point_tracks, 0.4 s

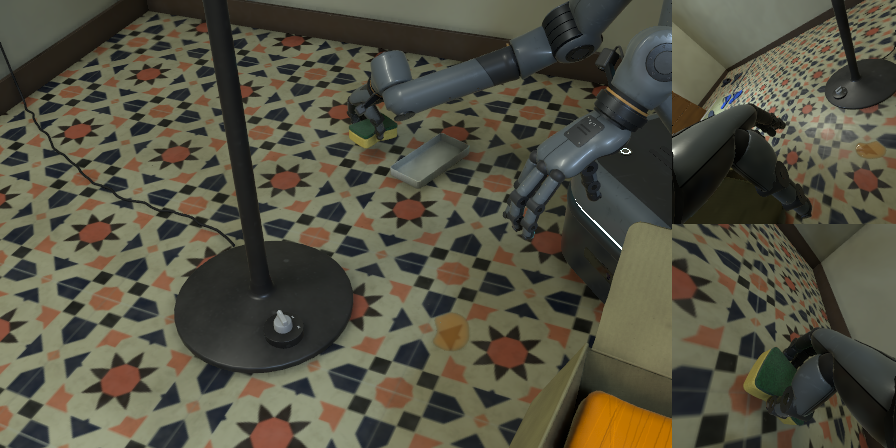R 77 -214 1757, 22 66 71, -59 -49 64, 47, tips 17 16 123, 26 78 124, 6 79 124, -15 77 121. L 286 -26 1029, 6 77 64, 94 -26 23, 96, tips 17 13 122, 29 -106 123, 6 -107 125, -18 -107 121. Camera 1026, -6 -77 -64
0: (358.8, 84.6, 1.672)
1: (378.8, 133.2, 1.736)
2: (360.3, 121.0, 1.778)
3: (0.017, 0.016, 0.123)
4: (0.026, 0.078, 0.124)
5: (0.006, 0.079, 0.124)
6: (-0.015, 0.077, 0.121)
10: (565.8, 125.2, 0.952)
11: (592.0, 191.7, 1.042)
12: (514.7, 214.4, 1.015)
13: (0.017, 0.013, 0.122)
14: (0.029, -0.106, 0.123)
15: (0.006, -0.107, 0.125)
16: (-0.018, -0.107, 0.121)

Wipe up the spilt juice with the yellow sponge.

0: (357.2, 75.3, 1.657)
1: (374.9, 122.9, 1.727)
2: (361.6, 114.2, 1.757)
3: (0.017, 0.026, 0.122)
4: (0.026, 0.071, 0.125)
5: (0.006, 0.075, 0.124)
6: (-0.015, 0.072, 0.120)
10: (565.9, 125.2, 0.952)
11: (592.1, 191.7, 1.042)
12: (514.7, 214.4, 1.015)
